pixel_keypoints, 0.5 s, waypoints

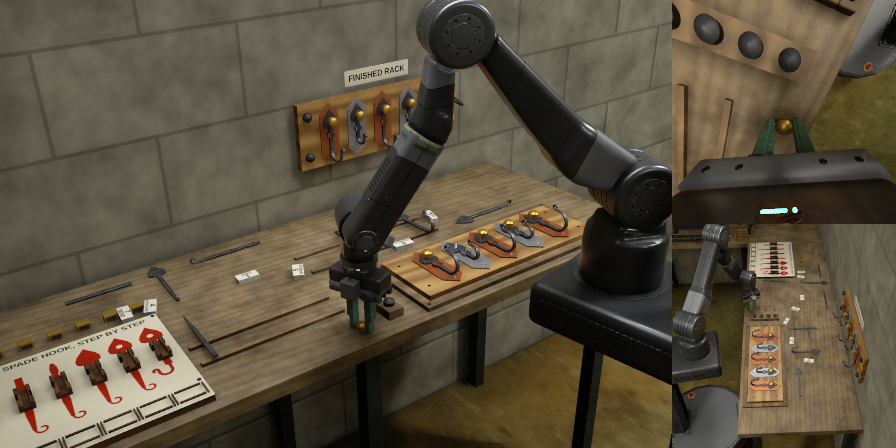R 50 191 1342, 5 90 43, 83 20 -52, 24. Base. Camera 1572, -5 -90 -43

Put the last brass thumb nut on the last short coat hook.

R531504491524585489541590494 B500500500
